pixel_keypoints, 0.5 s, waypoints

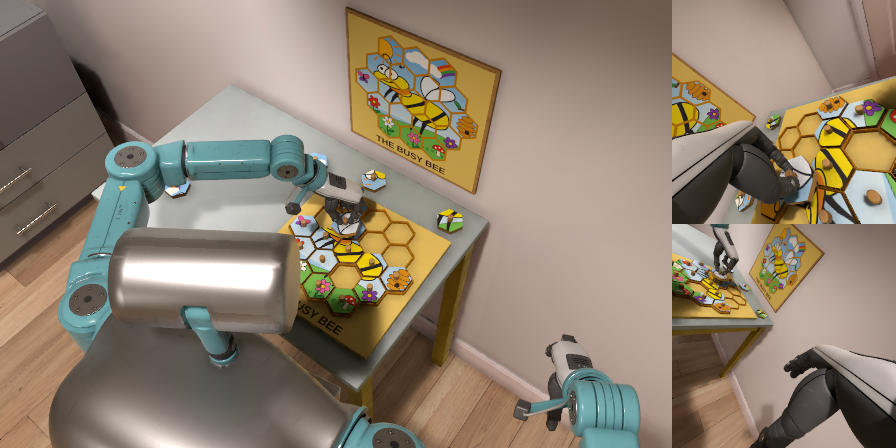R 339 253 927, 5 59 80, 24 -79 57, 96, tips 15 -12 123, 21 106 124, 4 106 125. L 21 -10 1284, 4 60 80, -99 12 -4, 1, tips 15 -34 124, 16 -56 125, 6 -45 62. Base. Camera 1104, -5 -60 -80

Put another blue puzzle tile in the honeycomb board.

R735692500713794500716689500 L538453494535504495542507492t501490497i502510496m500500500 B500500500
